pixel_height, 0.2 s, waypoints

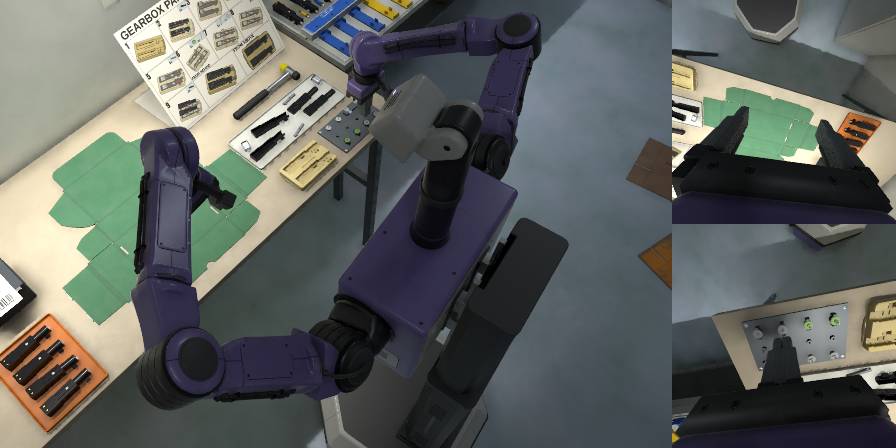R 70 1201 1049, -1 100 0, -66 0 -75, 1. L -261 950 560, 0 100 0, -57 0 -82, 94. Base. Camera 1260, 0 86 50, 100 0 0

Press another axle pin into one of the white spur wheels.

R364110057500500499499 L196221309 B500500500
